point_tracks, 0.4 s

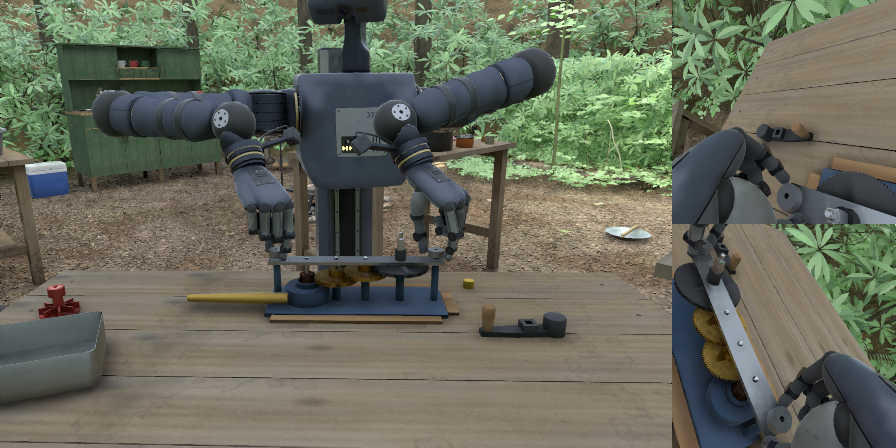R -98 40 828, 1 96 28, 57 23 -79, 18, tips 16 24 124, 15 70 125, 7 44 71, -10 40 63, -22 39 56. L 161 40 815, 1 96 28, -68 -19 71, 18, tips 15 -23 124, 15 -70 126, 6 -43 73, -10 -41 62, -22 -39 56. Base. Camera 360, -1 -96 -27
0: (271.9, 175.3, 0.794)
1: (269.6, 244.5, 0.843)
2: (280.6, 250.7, 0.812)
3: (0.016, 0.024, 0.124)
4: (0.015, 0.070, 0.125)
5: (0.007, 0.044, 0.071)
6: (-0.010, 0.040, 0.063)
7: (-0.022, 0.039, 0.056)
10: (438.1, 174.6, 0.782)
11: (425.2, 245.3, 0.829)
12: (444.7, 250.8, 0.802)
13: (0.015, -0.023, 0.124)
14: (0.015, -0.070, 0.126)
15: (0.006, -0.043, 0.073)
16: (-0.010, -0.041, 0.062)
17: (-0.022, -0.039, 0.056)
base: (0.000, 0.000, 0.000)

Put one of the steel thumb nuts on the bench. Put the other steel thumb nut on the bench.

0: (271.9, 175.2, 0.793)
1: (278.9, 244.0, 0.844)
2: (271.4, 251.5, 0.808)
5: (0.007, 0.044, 0.073)
6: (-0.010, 0.040, 0.065)
7: (-0.022, 0.039, 0.059)
10: (438.4, 174.5, 0.781)
11: (433.3, 244.0, 0.833)
12: (436.7, 251.9, 0.797)
15: (0.006, -0.044, 0.074)
16: (-0.010, -0.041, 0.065)
17: (-0.021, -0.040, 0.059)
